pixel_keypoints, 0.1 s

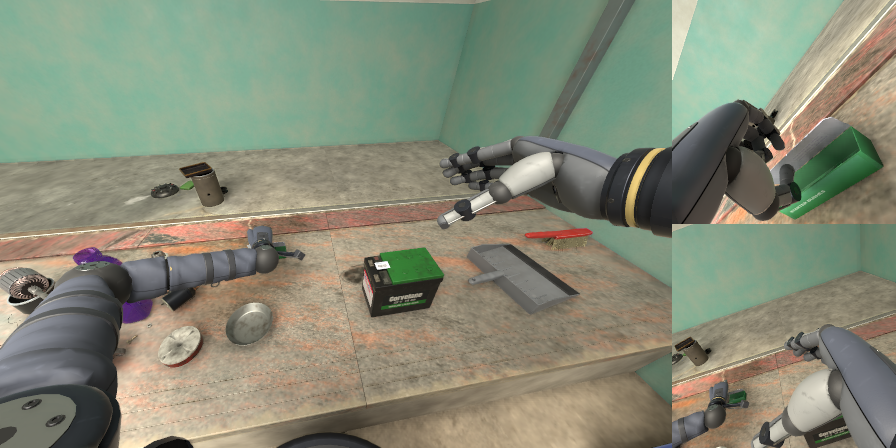R 143 -44 291, -75 24 62, 34 -67 66, 96, tips 15 -12 123, 21 106 124, 4 106 125, -13 107 122, -28 104 102. L -258 73 821, -37 38 84, 11 92 -37, 9, tips 18 -30 107, 18 -64 108, 7 -44 74, -10 -41 64, -22 -40 58. Camera 941, 0 -80 -61

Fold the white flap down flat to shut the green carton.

R745382500 L430499507426533491427518502t500500500i500500500m500500500r500500501l500500500
